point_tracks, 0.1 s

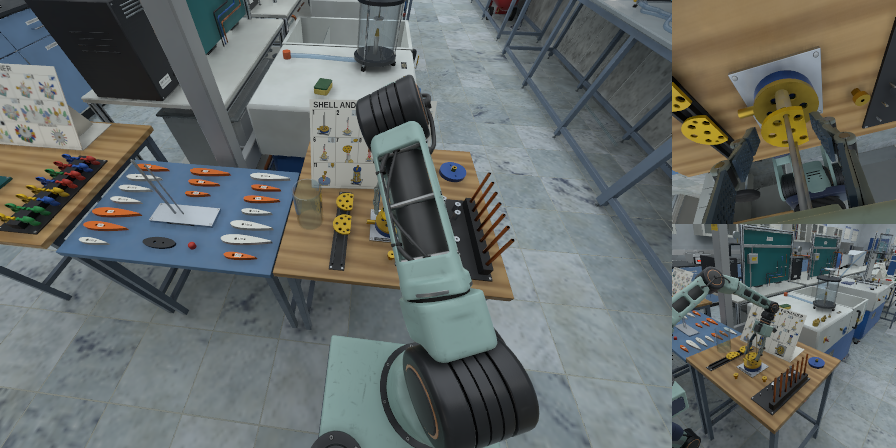R 172 -47 798, -6 91 41, 99 10 -7, 74. Base. Camera 704, 0 -59 -81
0: (395.9, 169.9, 0.748)
1: (374.9, 206.6, 0.801)
2: (405.1, 209.3, 0.794)
base: (0.000, 0.000, 0.000)

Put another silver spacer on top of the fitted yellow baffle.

0: (396.2, 168.6, 0.744)
1: (375.1, 205.5, 0.797)
2: (405.4, 208.3, 0.790)
